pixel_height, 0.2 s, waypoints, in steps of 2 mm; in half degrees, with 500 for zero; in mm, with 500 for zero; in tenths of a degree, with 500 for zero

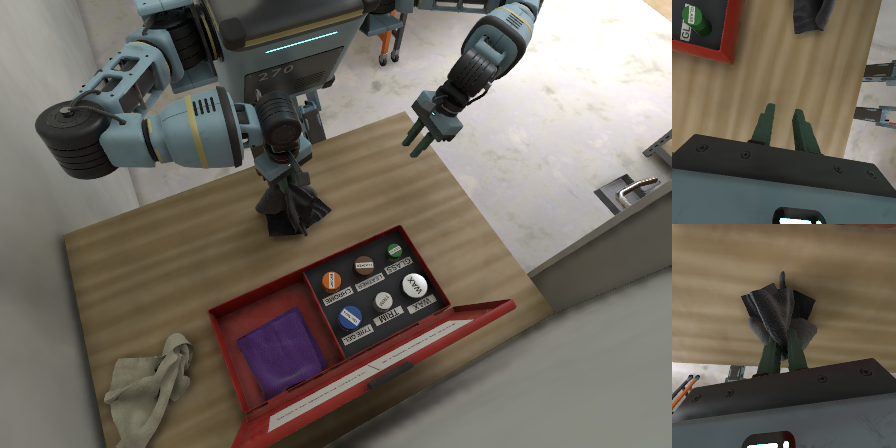R -75 711 452, 1 100 -1, -73 0 -68, 11. L 214 702 562, -38 91 -18, -44 -1 90, 26. Base. Camera 1690, 4 89 45, 100 -5 0

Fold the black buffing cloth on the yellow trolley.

R282181495500484500495 L411146494 B500500500
